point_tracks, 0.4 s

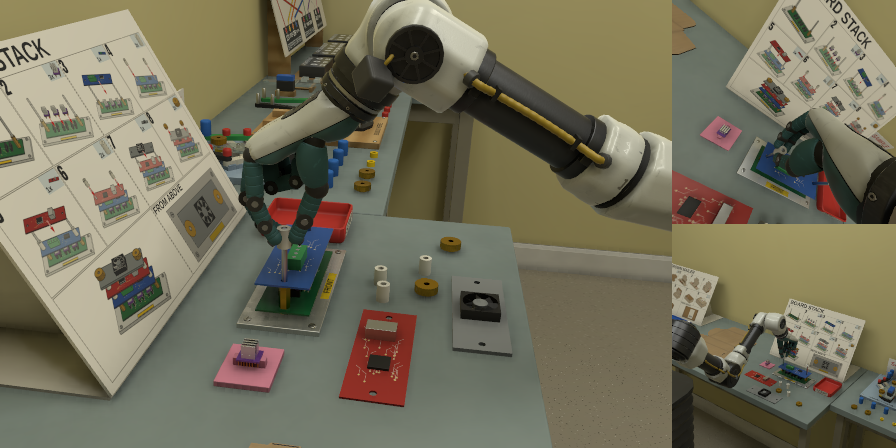R -50 5 673, -3 92 40, -99 -9 13, 5, tips 16 36 125, 24 55 125, 6 56 125, -9 40 58, -21 40 53. Base. Camera 372, 3 -92 -40
0: (284.5, 107.0, 0.625)
1: (296.2, 229.8, 0.671)
2: (271.4, 227.4, 0.674)
3: (0.016, 0.036, 0.125)
4: (0.024, 0.055, 0.125)
5: (0.006, 0.056, 0.125)
6: (-0.009, 0.040, 0.058)
7: (-0.021, 0.040, 0.053)
base: (0.000, 0.000, 0.000)

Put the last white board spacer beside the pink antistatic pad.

0: (301.2, 72.2, 0.589)
1: (310.1, 204.2, 0.636)
2: (288.7, 202.3, 0.638)
3: (0.016, 0.047, 0.121)
4: (0.023, 0.051, 0.123)
5: (0.006, 0.051, 0.122)
6: (-0.010, 0.042, 0.056)
7: (-0.021, 0.041, 0.052)
